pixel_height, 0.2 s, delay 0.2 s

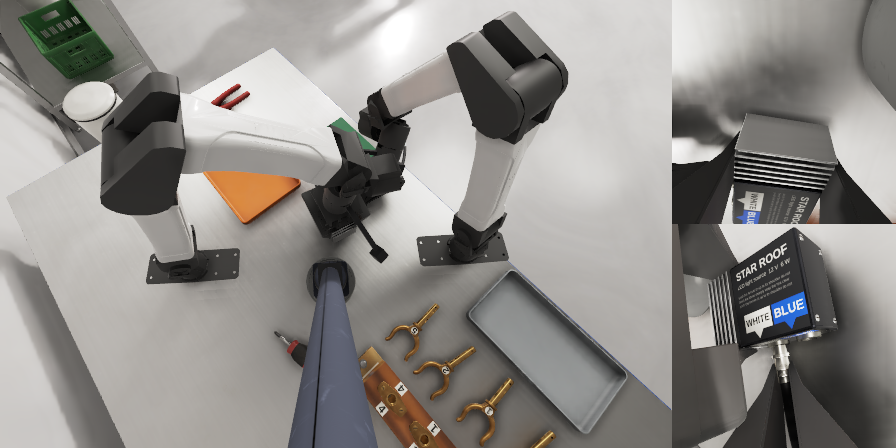R 43 598 282, -25 73 -64, -42 51 75, 9. L 13 598 222, -10 98 15, -89 -2 -46, 60. Camera 619, 0 93 37, 100 0 0

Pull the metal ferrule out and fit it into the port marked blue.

R362200021500500500491 L341228022500500500490
